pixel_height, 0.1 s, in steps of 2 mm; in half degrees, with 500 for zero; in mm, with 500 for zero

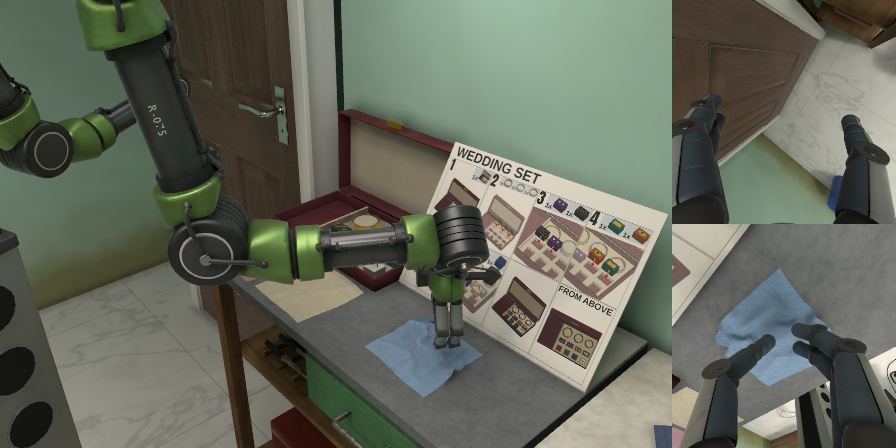R 154 662 832, 1 100 0, 6 0 -100, 18, tips 0 -18 146, 12 17 146, -12 17 147. L -363 609 1396, 24 88 41, -44 48 -76, 126, tips 0 75 145, 12 -74 147, -12 -74 147. Camera 1514, -2 47 88, 100 4 0

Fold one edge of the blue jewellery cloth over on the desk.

R446339424498479500501t500500500i500500500m500500500 L195176453500500500500
